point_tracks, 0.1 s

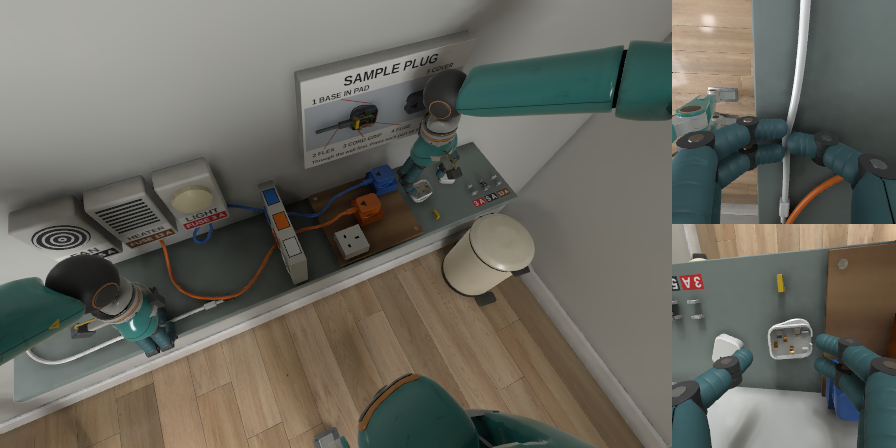R 195 -98 709, 11 43 90, -91 41 -9, 56, tips 0 -37 146, 12 36 146, -12 35 146. L -314 187 599, -4 49 87, -40 -81 43, 0, tips 0 11 130, 12 -5 131, -12 -6 132. Base. Camera 633, 5 -48 -88
0: (433.9, 142.2, 0.601)
1: (440.1, 171.3, 0.712)
2: (409.3, 185.0, 0.706)
3: (0.000, -0.037, 0.146)
4: (0.012, 0.036, 0.146)
5: (-0.012, 0.035, 0.146)
10: (131.0, 307.7, 0.494)
11: (163.0, 319.8, 0.603)
12: (164.9, 330.1, 0.595)
13: (0.000, 0.011, 0.130)
14: (0.012, -0.005, 0.131)
15: (-0.012, -0.006, 0.132)
base: (0.000, 0.000, 0.000)

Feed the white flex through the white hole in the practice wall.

0: (434.0, 142.2, 0.601)
1: (440.2, 171.2, 0.712)
2: (409.2, 185.1, 0.706)
3: (0.000, -0.038, 0.146)
4: (0.012, 0.036, 0.147)
5: (-0.012, 0.036, 0.146)
10: (120.2, 310.2, 0.481)
11: (155.3, 322.0, 0.590)
12: (156.0, 332.9, 0.581)
13: (0.000, 0.005, 0.127)
14: (0.012, -0.001, 0.128)
15: (-0.012, -0.001, 0.128)
